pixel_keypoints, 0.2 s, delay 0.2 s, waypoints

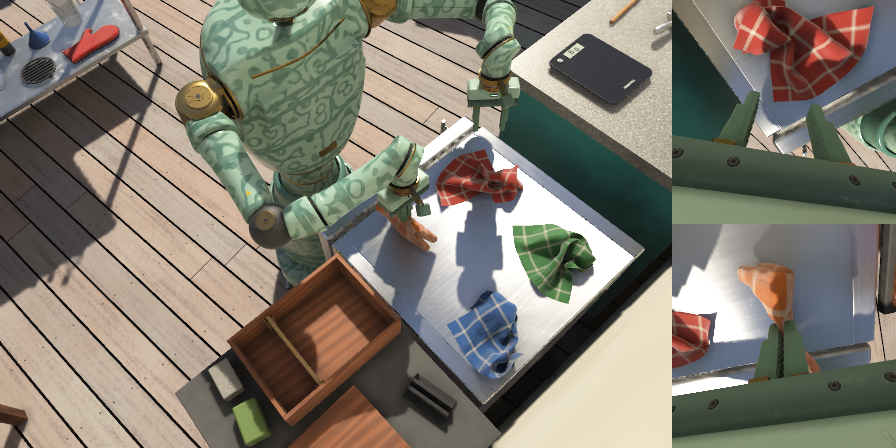R 159 -22 1203, 14 51 85, -77 59 -23, 3. L 371 -240 1262, 13 63 76, -98 0 17, 50. Base. Camera 1177, -10 -48 -87

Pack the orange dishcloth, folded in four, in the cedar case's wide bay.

R564434474569478474563484475 L655290500 B500500500
